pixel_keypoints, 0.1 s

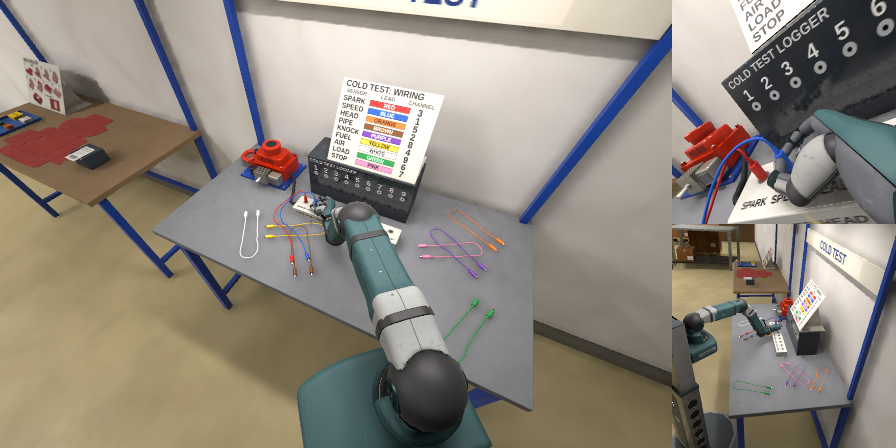R -94 -95 1141, -77 -28 58, 61 -61 51, 2, tips 20 35 106, 18 57 108, 7 45 63. Base. Head -15 49. Camera 856, 0 -66 -75

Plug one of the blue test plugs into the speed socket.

R499479505477470507478467502t500516492i504483488m500500500 B500500500 E500500
